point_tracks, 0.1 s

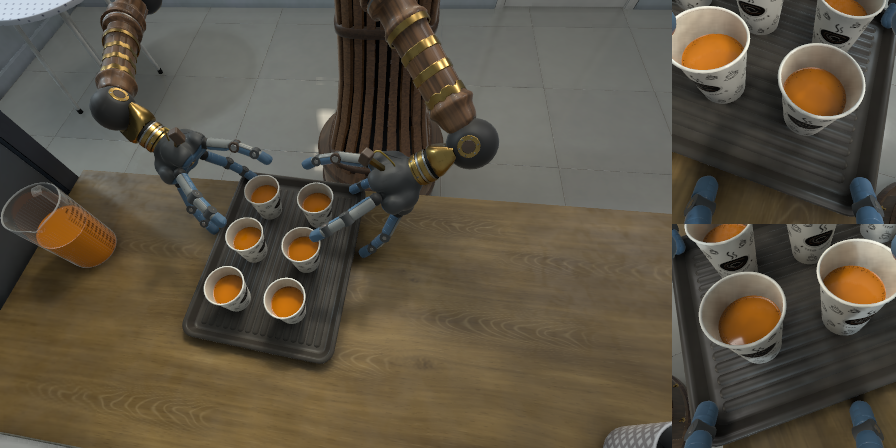R -215 -62 779, 77 58 26, -63 65 42, 195, tips 0 -110 179, 109 0 179, 1 108 179, -109 0 179. L 7 -31 742, -77 36 53, -54 -81 -22, 195, tips 0 110 179, 110 0 179, 1 -108 179, -110 0 179. Camera 717, -8 -48 -87
0: (186.9, 159.5, 0.747)
1: (262.9, 158.1, 0.733)
2: (211.4, 226.2, 0.824)
3: (0.000, -0.110, 0.179)
4: (0.109, 0.000, 0.179)
5: (0.001, 0.108, 0.179)
6: (-0.109, 0.000, 0.179)
10: (387.3, 183.7, 0.678)
11: (309.3, 163.7, 0.718)
12: (365.3, 249.6, 0.766)
13: (0.000, 0.110, 0.179)
14: (0.110, 0.000, 0.179)
15: (0.001, -0.108, 0.179)
16: (-0.110, 0.000, 0.179)

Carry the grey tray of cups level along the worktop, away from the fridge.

0: (186.9, 159.7, 0.747)
1: (262.9, 158.4, 0.733)
2: (211.6, 226.4, 0.825)
5: (0.000, 0.109, 0.179)
10: (386.9, 184.3, 0.679)
11: (309.1, 163.9, 0.718)
12: (364.7, 249.7, 0.768)
15: (-0.001, -0.111, 0.178)
